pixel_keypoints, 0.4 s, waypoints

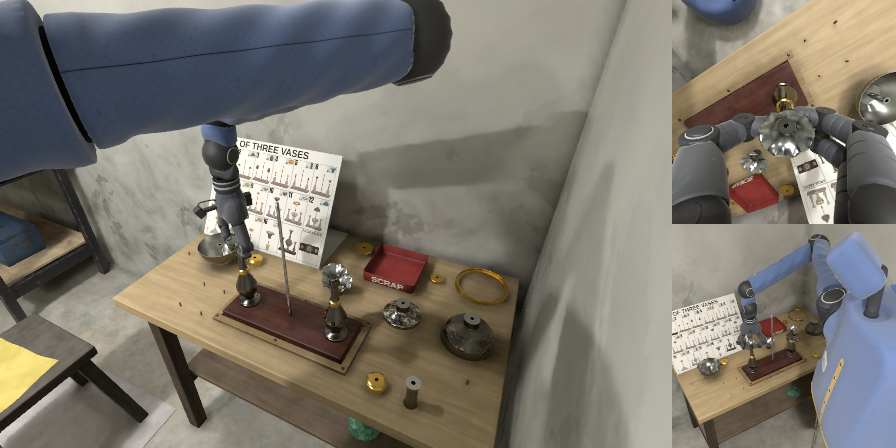R -243 67 961, 2 83 55, -52 -46 72, 16, tips 0 -20 158, 15 17 159, -15 18 160. Base. Camera 1493, -2 -84 -54

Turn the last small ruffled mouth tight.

R395477499401541503405533494t500505497i500495498m500494497 B500500500
